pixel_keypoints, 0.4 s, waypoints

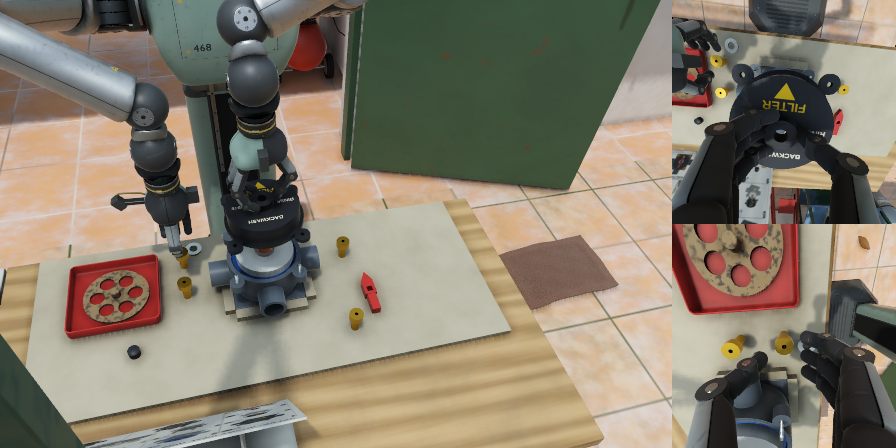R -315 32 1091, -5 67 74, -25 -72 64, 37, tips 0 -28 145, 23 27 146, 0 27 147, -23 27 147. L -127 -52 965, -3 67 74, 96 -17 20, 33, tips 0 23 144, 23 -14 145, 0 -28 147, -23 -18 145. Base. Camera 930, 4 -68 -73

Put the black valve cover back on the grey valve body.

R330457500342535502340507499t500500500i500501500m500500500r500500500 L416377497432455495410460498t500493498i500499500m500513497r500501500 B499500500
